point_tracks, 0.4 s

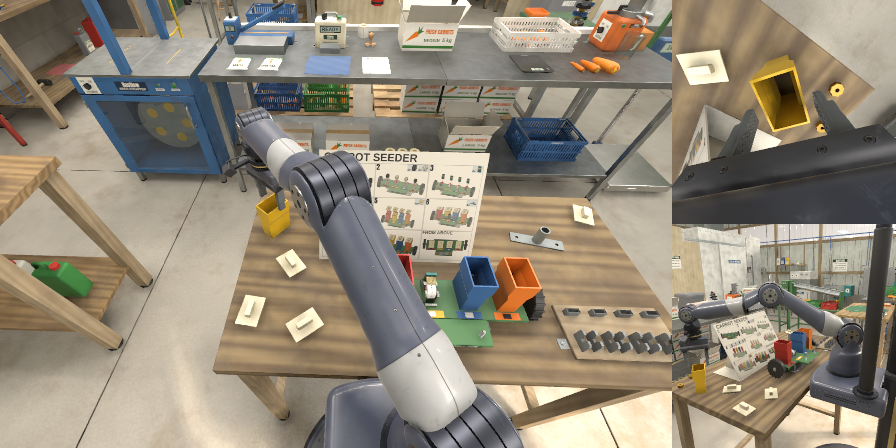R -178 -70 836, 1 65 76, -73 -51 45, 70. Base. Camera 716, 0 -65 -76
0: (262.8, 162.9, 0.745)
1: (281.6, 205.5, 0.816)
2: (260.8, 190.1, 0.856)
base: (0.000, 0.000, 0.000)

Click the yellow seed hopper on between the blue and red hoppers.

0: (264.3, 173.9, 0.770)
1: (282.7, 214.2, 0.841)
2: (261.9, 199.2, 0.880)
